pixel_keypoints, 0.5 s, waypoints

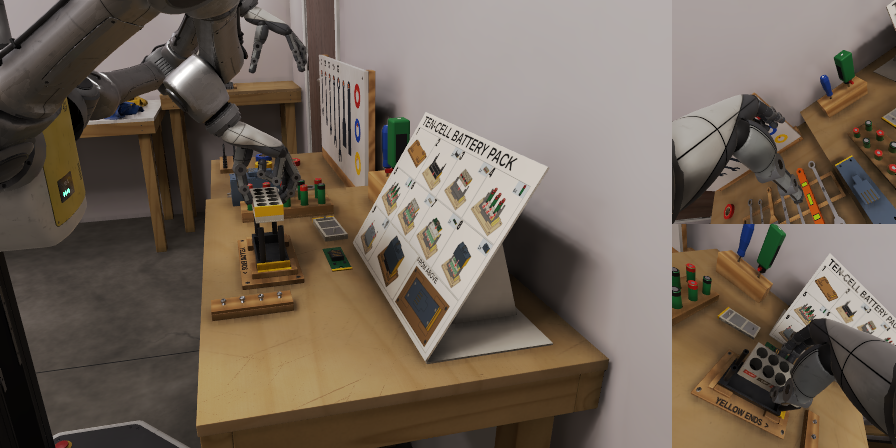R -130 -54 1005, 2 93 36, 98 -10 19, 45, tips 13 19 134, 25 80 136, 7 81 135, -11 47 60. L -148 -393 1355, 2 93 36, -98 9 -18, 104, tips 9 10 133, 25 -112 135, 6 -113 135, -11 -113 131. Base. Camera 448, -2 -93 -36

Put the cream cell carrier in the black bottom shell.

R427407521418500523445496519t501512498i499493499m500494499r500500500 L437189500416267500465264500 B500500500
